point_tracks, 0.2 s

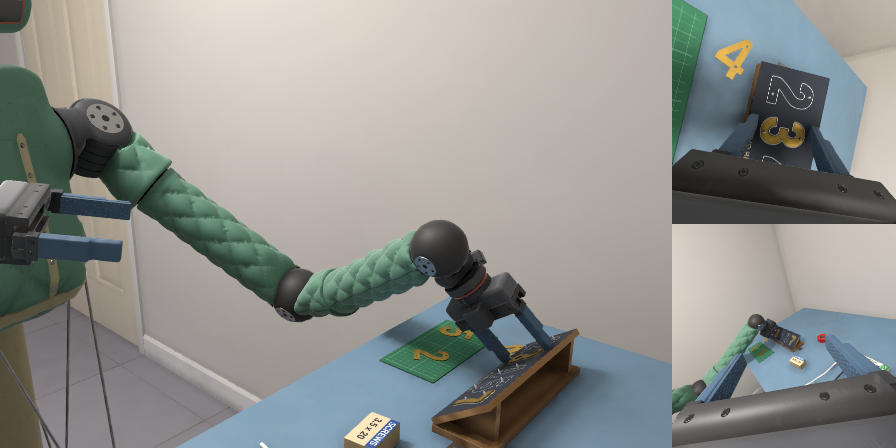R -235 5 661, 95 10 28, 23 35 -91, 110. L 292 193 976, 65 75 15, 61 -39 -69, 70. Camera 1349, -1 -96 -29
0: (-11.6, 215.3, 0.627)
1: (119.2, 207.7, 0.720)
2: (107.4, 251.2, 0.602)
10: (474.1, 290.0, 0.958)
11: (545.4, 338.3, 0.945)
12: (498.8, 352.9, 1.007)

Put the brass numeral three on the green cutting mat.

0: (-11.6, 215.4, 0.627)
1: (119.2, 207.9, 0.720)
2: (107.4, 251.3, 0.602)
10: (474.7, 290.4, 0.958)
11: (542.1, 340.1, 0.949)
12: (502.7, 352.4, 1.002)
